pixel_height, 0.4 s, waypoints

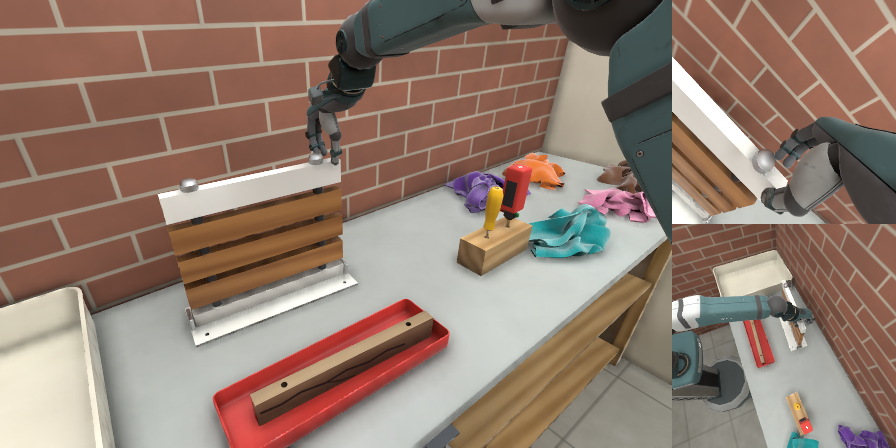R -24 226 703, 5 100 8, -53 -4 85, 39, tips 15 20 124, 24 73 125, 6 74 125. Base. Camera 527, -1 48 88, 100 3 0

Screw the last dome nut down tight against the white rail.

R314155301513469483499t500500500i500500500m500500500 B500500500
